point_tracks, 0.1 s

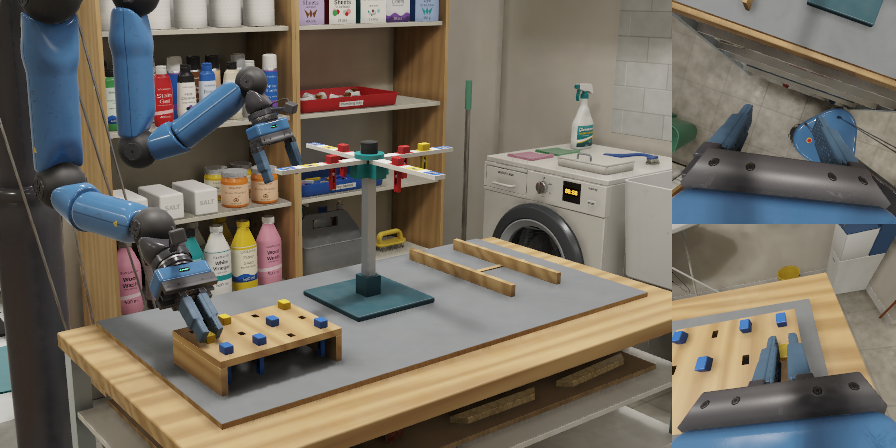R -203 169 1414, 50 72 -49, -80 16 -58, 15. L -123 -119 2077, 33 94 3, -71 27 -65, 84. Base. Camera 612, 0 -97 -26
0: (176.7, 272.9, 1.473)
1: (217.1, 326.7, 1.424)
2: (197.8, 331.6, 1.404)
10: (265.1, 123.2, 2.073)
11: (265.4, 177.2, 2.043)
12: (298.7, 166.7, 2.111)
base: (0.000, 0.000, 0.000)

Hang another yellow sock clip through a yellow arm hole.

0: (176.2, 261.4, 1.468)
1: (214.7, 315.6, 1.417)
2: (199.7, 319.3, 1.401)
10: (265.2, 123.2, 2.073)
11: (265.5, 177.2, 2.043)
12: (298.8, 166.7, 2.111)
